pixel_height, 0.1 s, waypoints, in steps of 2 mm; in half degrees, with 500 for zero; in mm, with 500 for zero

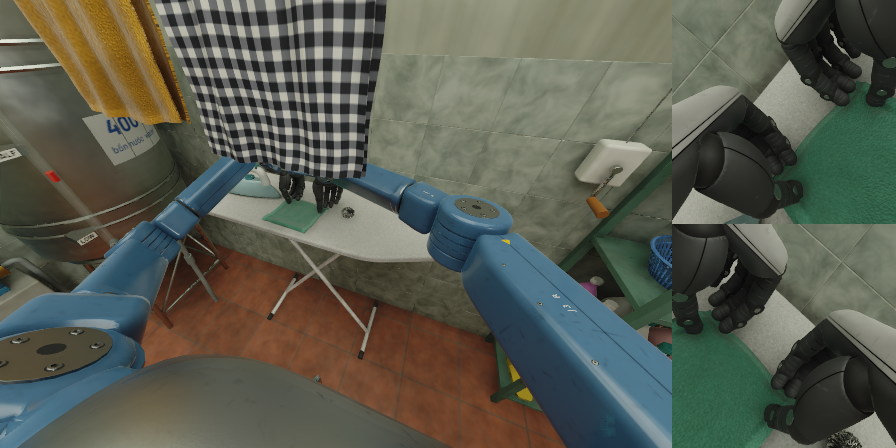R -61 562 763, -9 100 -3, 11 4 99, 19, tips 22 45 177, 30 85 178, 6 86 177, -18 85 173, -39 88 155. L -186 562 822, -4 100 -4, -68 -6 -73, 18, tips 21 -45 178, 30 -86 178, 5 -85 178, -18 -86 172, -40 -88 155. Camera 1465, 0 66 76, 100 0 0

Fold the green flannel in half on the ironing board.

R320205450501500500484t500506500i500497500m500497500r500496500l500497500 L292197450500500500484t500497499i500504500m500504500r500503500l501503500
